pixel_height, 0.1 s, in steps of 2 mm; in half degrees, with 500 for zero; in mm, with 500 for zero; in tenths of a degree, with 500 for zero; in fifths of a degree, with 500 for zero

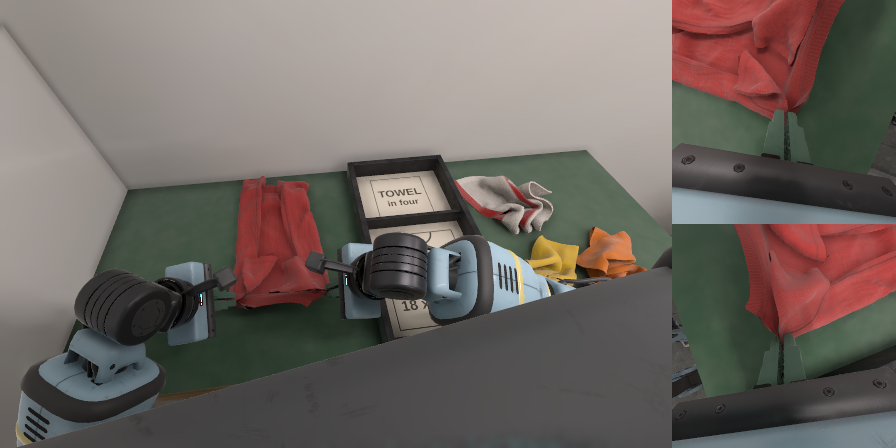R -5 521 252, -40 87 28, -5 -32 95, 3. L -194 519 231, 22 88 43, 17 39 -90, 3. Base. Head -15 52. Camera 1398, 0 79 61, 100 0 0

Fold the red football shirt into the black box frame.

R334306427494498499497 L228317428494501497502
